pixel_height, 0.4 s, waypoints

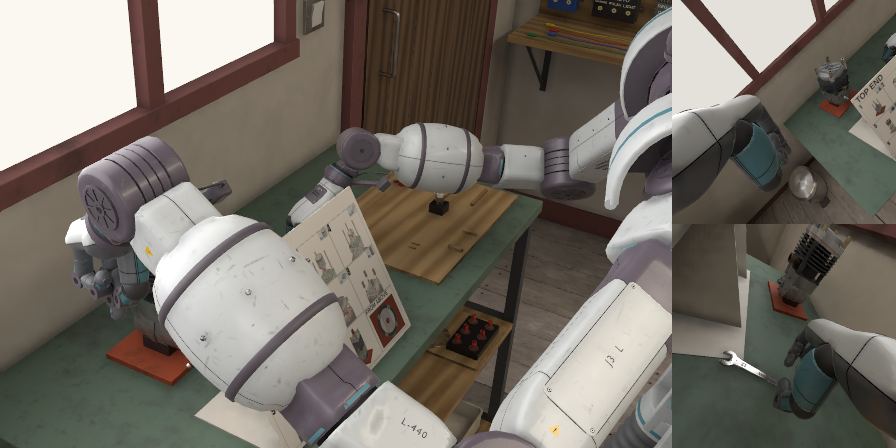R -23 998 1525, -3 100 -4, -84 -5 -54, 11, tips 24 36 133, 26 80 135, 9 54 93. L -245 637 852, 0 100 0, 67 0 -74, 0, tips 29 -55 100, 26 -61 154, 8 -55 93. Base. Camera 1038, 2 51 86, 100 -3 0

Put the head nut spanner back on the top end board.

R309274001502500500499t500500500i499500500m500500500 L115309401t500500500i500501500m500500500 B500500500
